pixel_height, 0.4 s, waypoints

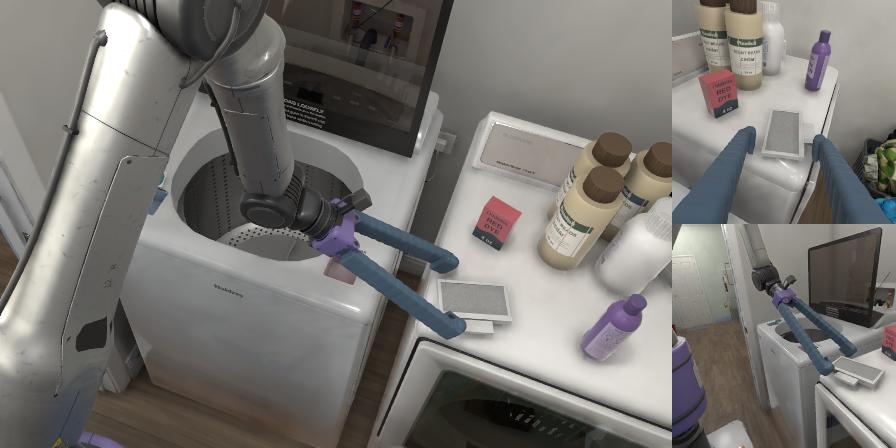R 289 957 583, 79 61 -2, -3 0 -100, 110. Camera 985, 7 79 61, 100 -9 0

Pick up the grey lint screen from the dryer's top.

R446292029500500500456
